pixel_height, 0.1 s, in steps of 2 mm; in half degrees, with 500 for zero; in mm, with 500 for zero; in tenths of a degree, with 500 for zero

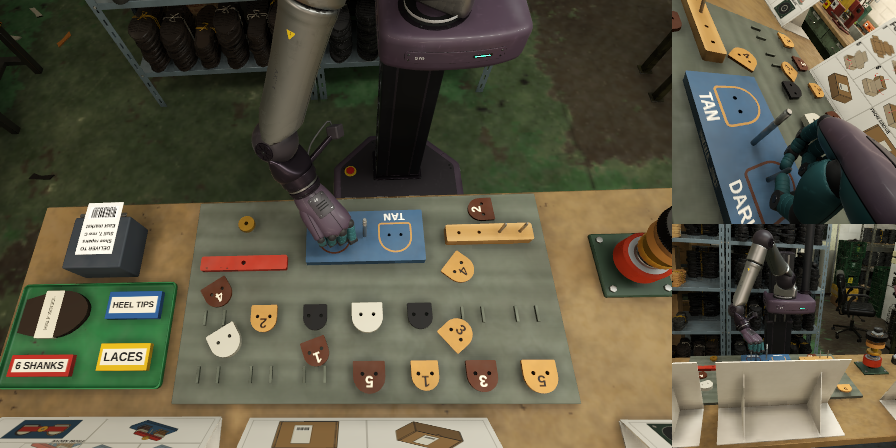R -41 729 289, 5 100 -6, 64 -8 -76, 0, tips 18 35 107, 19 54 108, 7 45 64, -10 42 57, -22 42 52. Base. Camera 1634, -6 92 39, 100 7 0

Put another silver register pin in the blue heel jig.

R338233452500500500508t500493501i499509500m500499502r500500502l500500502 B500500500
